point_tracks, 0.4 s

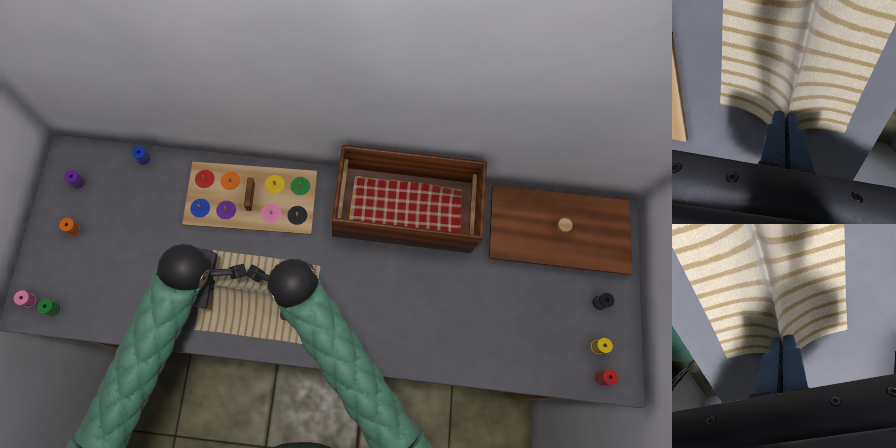R -75 155 1235, 0 24 97, 15 -96 24, 2. L -268 128 1243, 0 24 97, -14 96 -23, 2. Camera 1288, 1 -30 -95
0: (295.4, 289.4, 1.118)
1: (298.4, 302.0, 1.232)
2: (300.1, 291.7, 1.237)
10: (194.5, 275.2, 1.126)
11: (206.7, 288.8, 1.240)
12: (208.7, 278.6, 1.245)

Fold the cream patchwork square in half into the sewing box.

0: (295.5, 287.8, 1.058)
1: (299.7, 295.9, 1.175)
2: (301.2, 285.9, 1.178)
10: (189.6, 273.0, 1.066)
11: (203.8, 282.4, 1.183)
12: (205.6, 272.5, 1.186)
